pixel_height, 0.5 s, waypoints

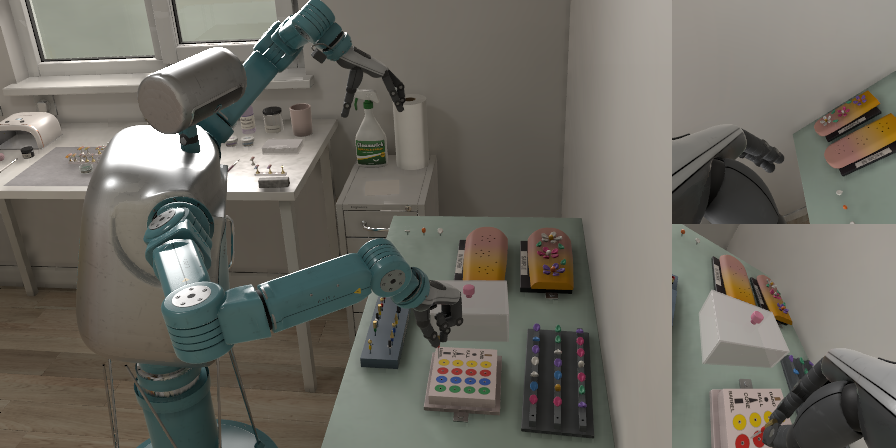R 104 781 1092, 4 100 4, 84 -6 55, 0, tips 15 38 124, 17 54 126, 6 44 70. L 28 543 1596, 0 100 0, -100 0 -10, 96, tips 15 12 123, 21 -106 124, 4 -106 125. Base. Camera 879, -4 45 89, 100 9 0

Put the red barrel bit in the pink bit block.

R441347078500500499500t501504499i501496499m500500500 L371108337 B500500500
